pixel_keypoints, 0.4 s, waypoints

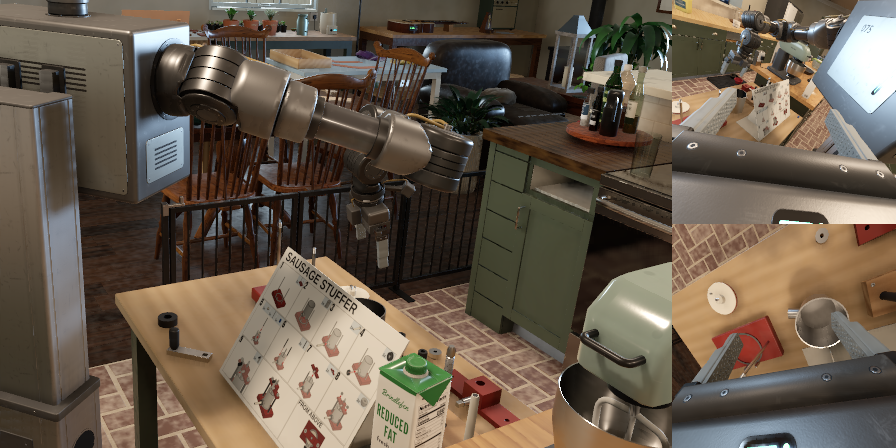R 77 50 1563, 8 84 54, 35 49 -80, 110. L -513 -266 1550, 86 30 -42, -47 11 -88, 110. Base. Camera 852, 7 -93 -36

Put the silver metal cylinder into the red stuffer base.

R516529493510583487535623481 L223295500238311500283315500 B500500500
